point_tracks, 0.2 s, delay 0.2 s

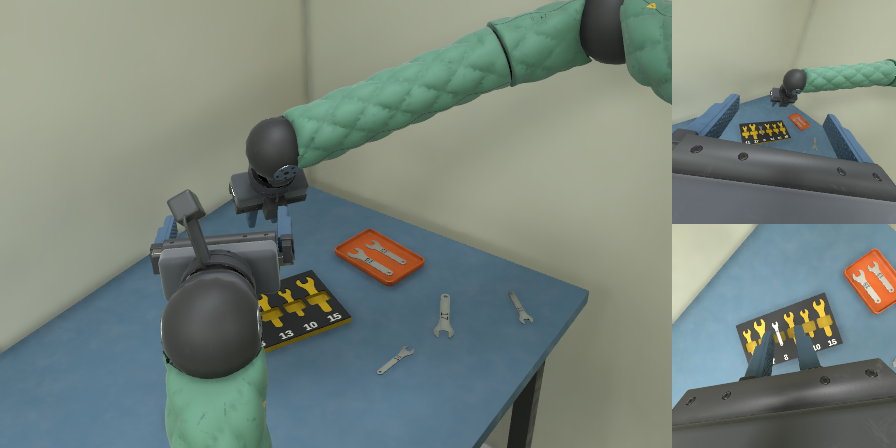R -119 -11 1388, -17 45 87, 94 -20 29, 27. L -117 -1 920, -6 -43 90, 100 -8 2, 110. Camera 1003, -2 -83 -56
0: (269.2, 179.0, 1.283)
1: (247.4, 218.8, 1.381)
2: (275.4, 213.1, 1.395)
10: (218.6, 277.1, 0.812)
11: (286.4, 217.4, 0.922)
12: (165.7, 227.6, 0.919)

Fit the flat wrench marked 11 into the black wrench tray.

0: (310.9, 192.6, 1.309)
1: (302.8, 225.7, 1.419)
2: (331.1, 227.0, 1.415)
10: (219.3, 277.1, 0.812)
11: (286.9, 217.2, 0.921)
12: (166.1, 227.4, 0.918)
